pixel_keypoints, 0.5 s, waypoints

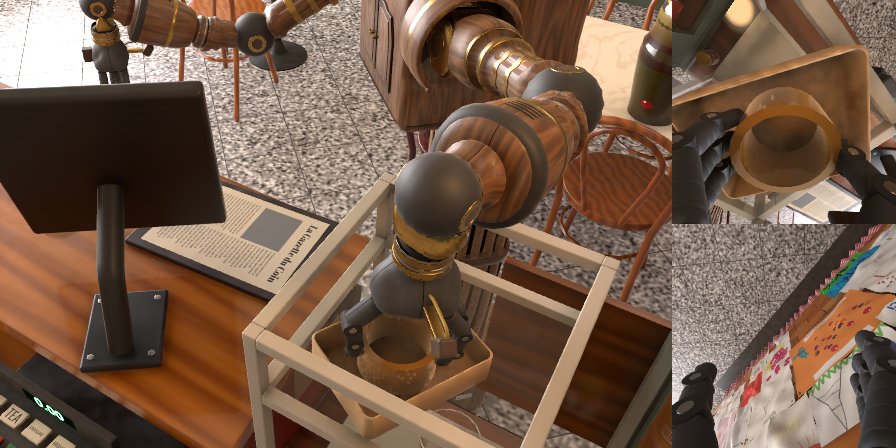R -505 -299 1612, -1 73 68, 24 67 -71, 126, tips 0 -75 145, 23 74 147, 0 74 147, -23 74 147. L 73 133 776, -7 68 73, -99 6 -16, 85, tips 0 53 145, 23 -45 147, 0 -50 147, -23 -44 147. Camera 871, 1 -73 -68

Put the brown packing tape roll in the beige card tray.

R274240501 L579586514523688514599678511t500466496i500522498m500524498r500520498
